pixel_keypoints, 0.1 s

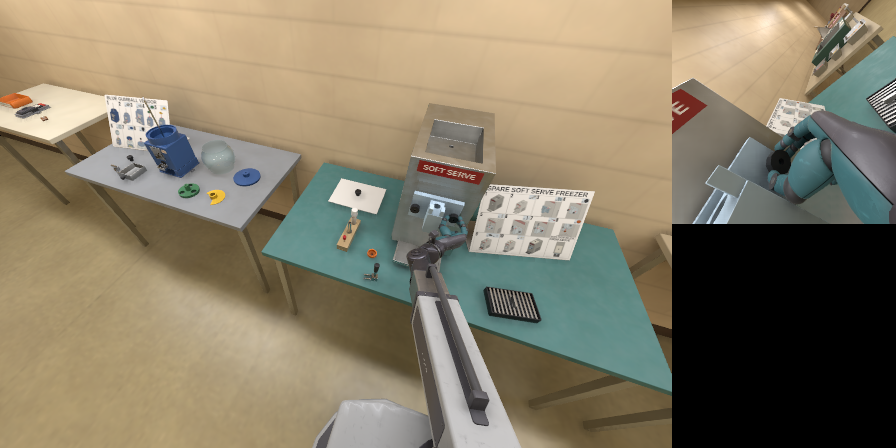R 416 -13 938, 23 -74 63, 97 23 -8, 26, tips 16 26 122, 25 67 123, 6 67 122, -8 29 66, -17 31 57. Base. Head 21 48. Camera 961, 0 -66 -75

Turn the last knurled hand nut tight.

R616534505612490494619496506t502517495i498489498m499493498r500500497l500500500 B500500500
